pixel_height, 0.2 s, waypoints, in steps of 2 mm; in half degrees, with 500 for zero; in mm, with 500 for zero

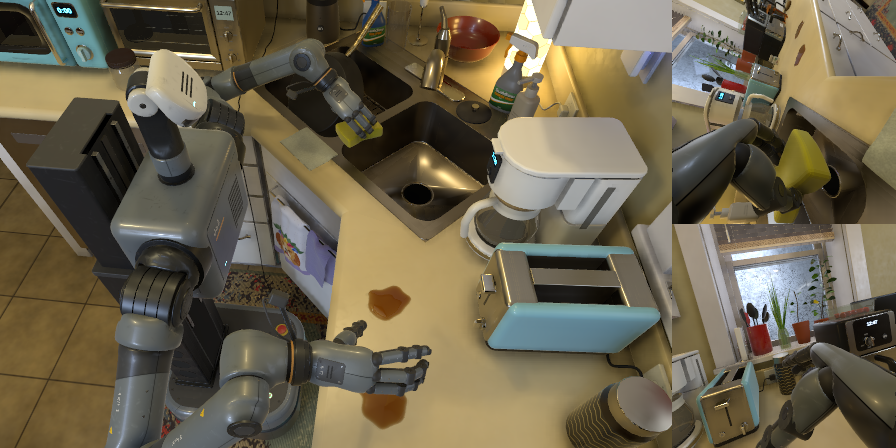R 86 681 290, 67 52 53, 73 -33 -60, 96, tips 17 -13 122, 29 106 123, 6 107 125, -18 107 121. L 65 815 953, 50 85 18, -49 11 87, 44, tips 16 -15 124, 26 -76 125, 6 -75 125, -14 -67 121. Camera 1824, 0 79 61, 100 0 0

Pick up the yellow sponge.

R386368570488509506500 L362138505499514500487t500495499i500505499m500502499r500499500
